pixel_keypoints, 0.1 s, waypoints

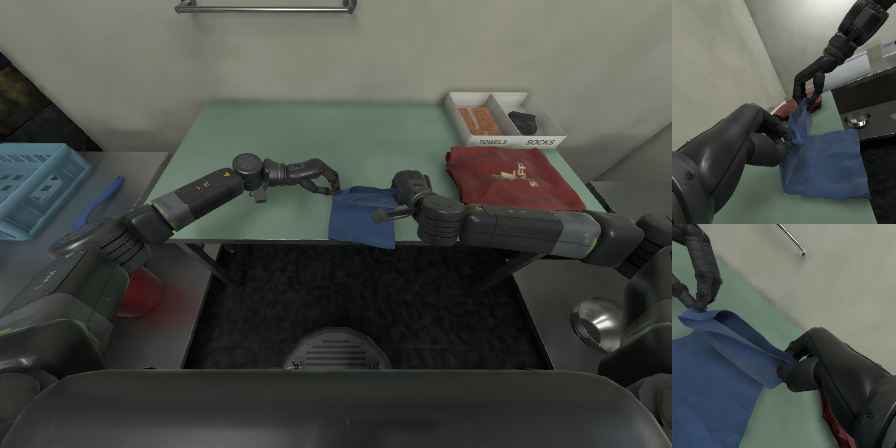R 162 -76 605, -1 16 99, -4 -99 16, 0, tips 15 46 121, 20 58 126, 4 55 125, -13 51 122, -28 53 109. L -7 -89 621, 66 46 59, -72 59 35, 0, tips 16 -47 122, 21 -59 126, 4 -53 125, -13 -51 121, -27 -53 110. Base. Head 0 54. Camera 574, 0 -55 -83

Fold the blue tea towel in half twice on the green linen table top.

R568379577556429545555420553t503520490i500484494m500494497r500500500l500500500 L462394549495433535499425539t502479489i500517493m501506497r500499500l500499500 B500500500 E499500
